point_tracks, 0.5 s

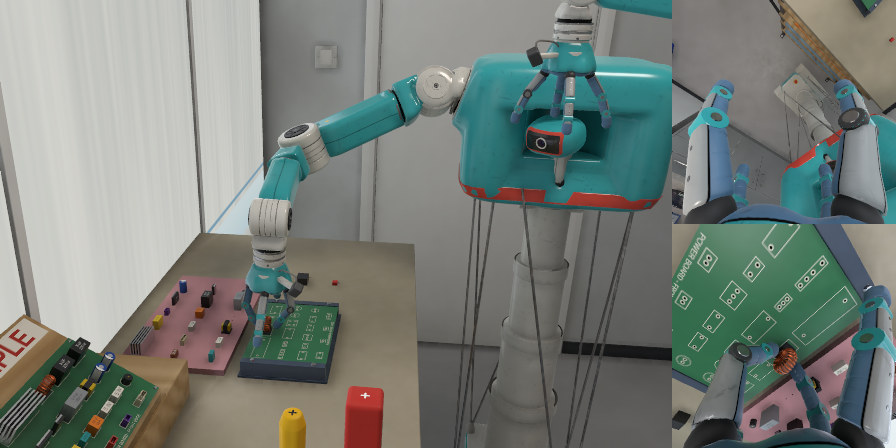R -131 187 1223, -6 93 36, -99 -9 8, 21, tips 0 -17 123, 93 0 111, 0 17 123, -93 0 111. L 377 -176 1069, -2 93 36, -98 -8 17, 126, tips 0 73 123, 73 0 123, 0 -73 123, -73 0 123. Base. Camera 1512, 2 -93 -35
0: (268.2, 263.8, 1.180)
1: (277.3, 321.7, 1.221)
2: (256.2, 319.4, 1.224)
3: (0.000, -0.017, 0.123)
4: (0.093, 0.000, 0.111)
5: (0.000, 0.017, 0.123)
6: (-0.093, 0.000, 0.111)
10: (570.1, 44.1, 1.027)
11: (514.8, 115.8, 1.082)
12: (605.5, 120.4, 1.057)
13: (0.000, 0.073, 0.123)
14: (0.073, 0.000, 0.123)
15: (0.000, -0.073, 0.123)
16: (-0.073, 0.000, 0.123)
base: (0.000, 0.000, 0.000)

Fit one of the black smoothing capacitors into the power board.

0: (271.3, 244.8, 1.198)
1: (284.7, 304.0, 1.234)
2: (256.0, 298.8, 1.248)
3: (0.000, -0.026, 0.123)
4: (0.096, 0.000, 0.109)
5: (0.000, 0.027, 0.123)
6: (-0.096, 0.000, 0.109)
